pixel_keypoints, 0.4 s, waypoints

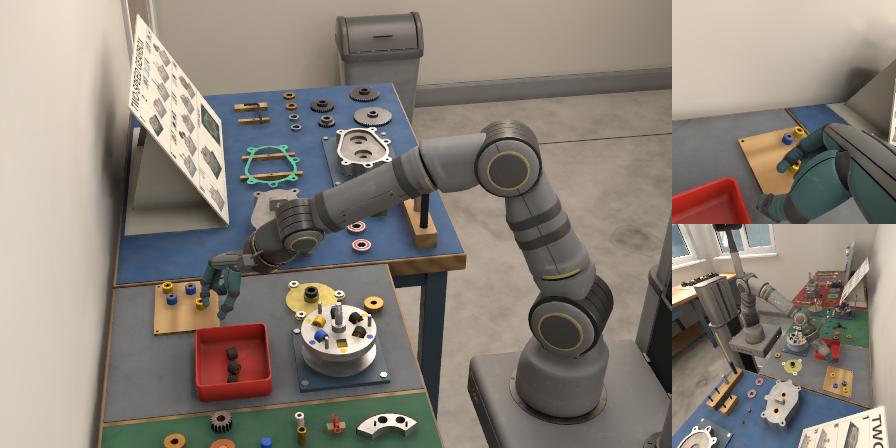R -191 129 1458, -31 91 27, -68 -41 61, 16, tips 13 20 104, 13 60 105, 5 37 62. Base. Camera 979, -1 -83 -56

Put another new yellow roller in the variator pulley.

R408504527377606523368585528t500500500i500499500m500500500 B500500500
